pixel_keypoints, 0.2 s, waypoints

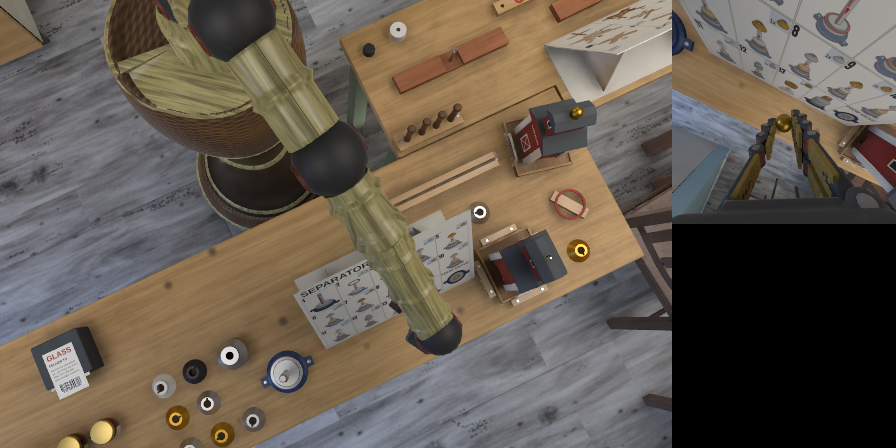R 187 229 1334, 0 12 99, 56 -82 10, 24. Base. Camera 1511, 0 -12 -99

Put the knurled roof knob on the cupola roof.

R612638472602641475604627474 B500500500
